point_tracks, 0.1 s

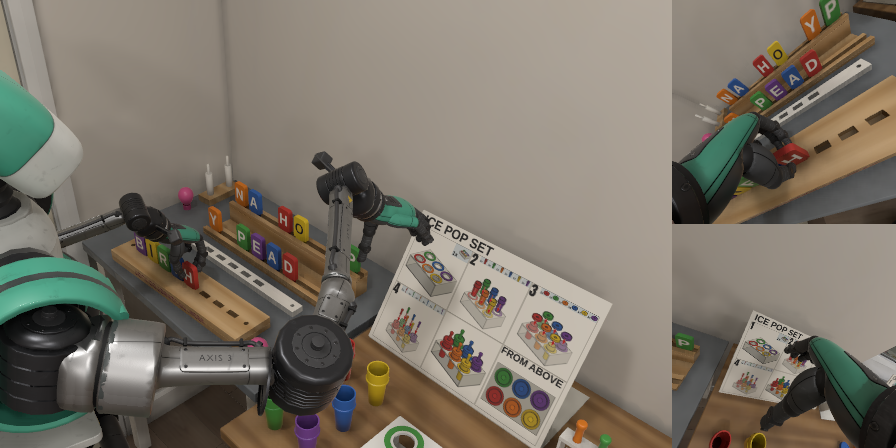R 97 37 1211, 2 74 67, 86 -35 36, 96, tips 15 -12 123, 21 106 124, 4 106 125, -13 107 122, -28 104 102. L -334 103 1520, -2 84 54, -64 40 -65, 24, tips 14 -27 124, 24 -66 125, 6 -67 125, -10 -41 64, -22 -40 57. Base. Camera 993, 2 -84 -54
0: (390.6, 192.0, 1.131)
1: (361.4, 255.0, 1.191)
2: (414.8, 231.8, 1.232)
3: (0.015, -0.012, 0.123)
4: (0.021, 0.106, 0.124)
5: (0.004, 0.106, 0.125)
6: (-0.013, 0.107, 0.122)
7: (-0.028, 0.104, 0.102)
10: (183.0, 224.0, 1.456)
11: (180.7, 272.8, 1.506)
12: (196.0, 264.1, 1.535)
13: (0.014, -0.027, 0.124)
14: (0.024, -0.066, 0.125)
15: (0.006, -0.067, 0.125)
16: (-0.010, -0.041, 0.064)
17: (-0.022, -0.040, 0.057)
base: (0.000, 0.000, 0.000)

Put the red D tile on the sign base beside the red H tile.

0: (390.7, 192.0, 1.131)
1: (361.5, 255.0, 1.190)
2: (414.8, 231.8, 1.232)
10: (182.1, 216.6, 1.446)
11: (179.8, 266.0, 1.496)
12: (195.4, 257.2, 1.525)
13: (0.015, -0.027, 0.124)
15: (0.006, -0.066, 0.125)
16: (-0.010, -0.040, 0.066)
17: (-0.021, -0.039, 0.059)
